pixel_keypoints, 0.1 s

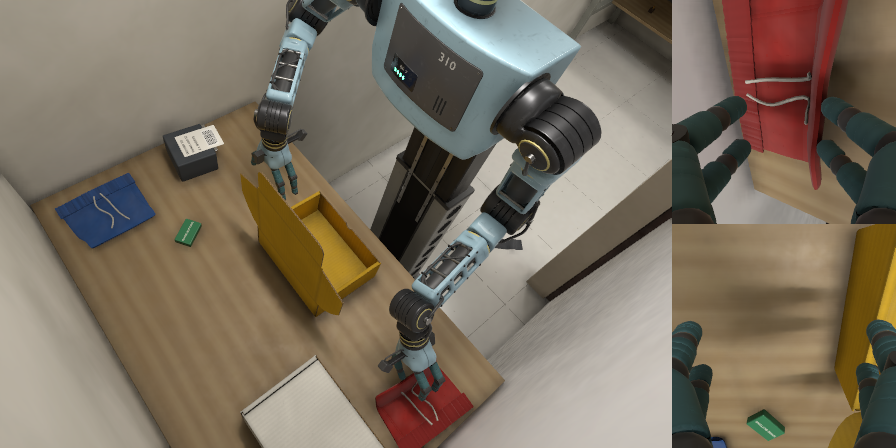R -161 -126 1218, -12 49 86, 61 72 -33, 112, tips 19 -66 131, 19 66 131, -19 66 131, -19 -66 131. L 183 348 1046, 15 81 56, -52 -42 75, 52, tips 19 34 131, 19 -34 131, -19 -34 131, -19 34 131. Base. Camera 1129, 12 -50 -86

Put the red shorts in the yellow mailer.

R438382500t500500500i500500500m500499500r500500500 L581686493576728491599761483t500500500i500500500m500500500r500500500
